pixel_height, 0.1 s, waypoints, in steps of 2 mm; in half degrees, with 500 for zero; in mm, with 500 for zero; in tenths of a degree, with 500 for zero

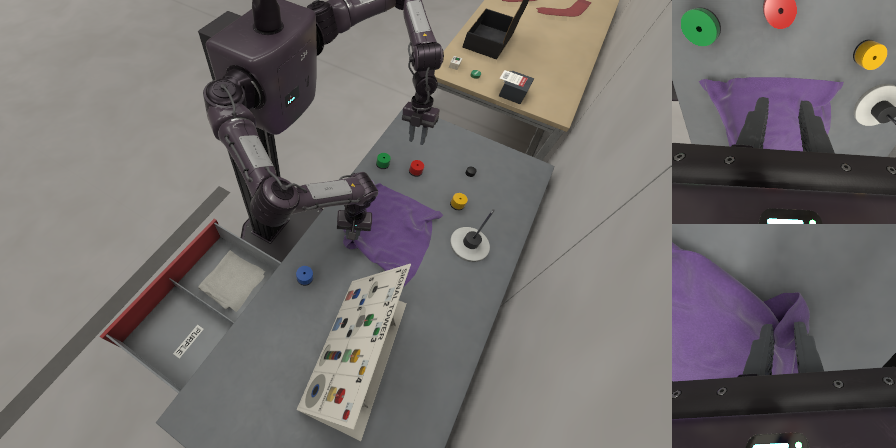R 86 1086 636, 0 100 0, -100 0 6, 20. L 308 905 924, 8 98 -16, 85 -15 -50, 30. Base. Camera 1937, 2 85 53, 100 -3 0

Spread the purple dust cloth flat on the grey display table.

R351234426500501499492 L416138516 B500499500
